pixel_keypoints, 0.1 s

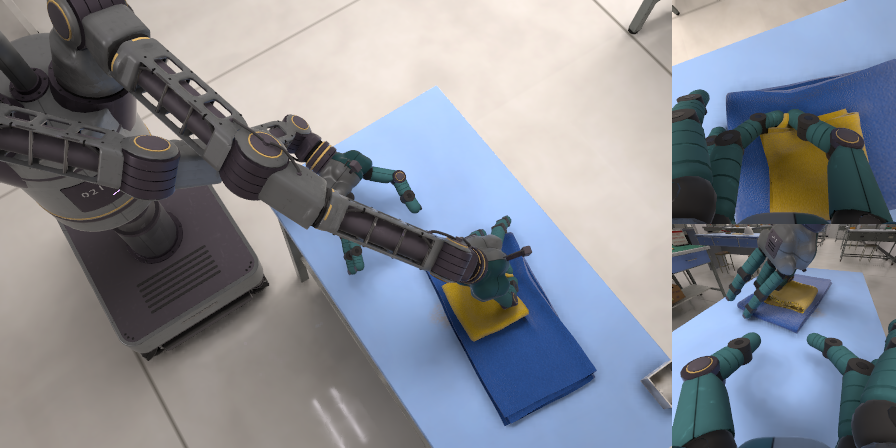R 159 -7 1646, 78 63 4, -60 75 -27, 81, tips 0 -56 232, 37 164 206, 0 53 235, -37 164 206. L 431 127 1628, 57 15 81, 22 92 -33, 1, tips 0 19 229, 37 -133 229, 0 -10 229, -37 -125 232. Camera 2396, -5 -37 -93

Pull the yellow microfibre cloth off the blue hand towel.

R525450500574470501549519500i500500501m500500500 L652567499671578500670570499t500480491i500506502m500526488r500501500
